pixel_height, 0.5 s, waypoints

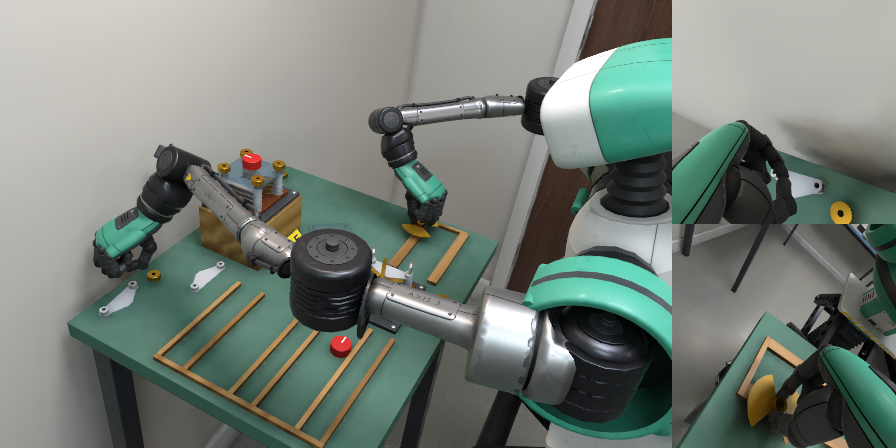R 226 683 1009, -2 100 0, 85 1 -52, 2, tips 15 35 124, 15 60 126, 6 44 69, -10 40 61, -21 39 55. L -293 663 770, 0 100 0, 94 0 35, 0, tips 17 -39 106, 19 -51 107, 7 -43 68, -10 -41 61, -21 -40 55. Base. Camera 709, 5 57 82, 100 -8 0

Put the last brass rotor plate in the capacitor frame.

R422212048500500500498t501512497i502488496m500500497r500500496l500500498 L125273047500500500501t500499499i500502499m500500501r500500500l500500500 B500500500
